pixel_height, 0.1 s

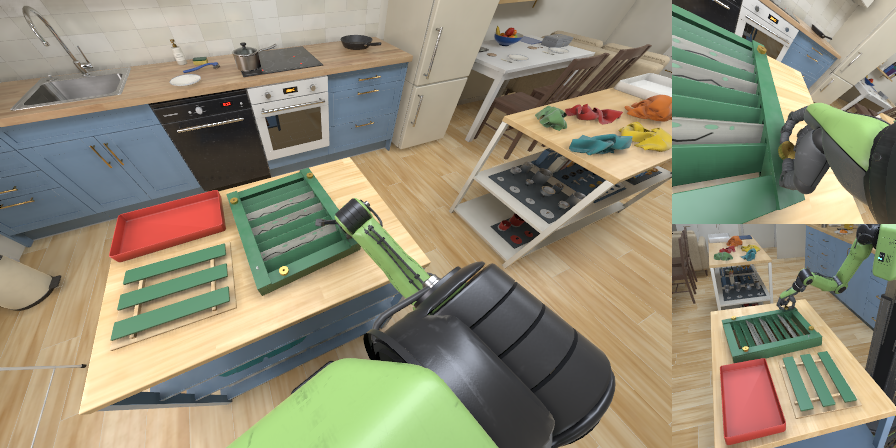R 37 598 443, 0 100 0, 11 0 99, 7, tips 9 31 106, 25 62 108, 6 44 71, -10 41 64. Base. Head -35 52. Camera 650, 0 79 62, 100 0 0

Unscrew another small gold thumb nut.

R346229052500500500493t499507498i501493498m500500499r500500499 B500500500 E500500
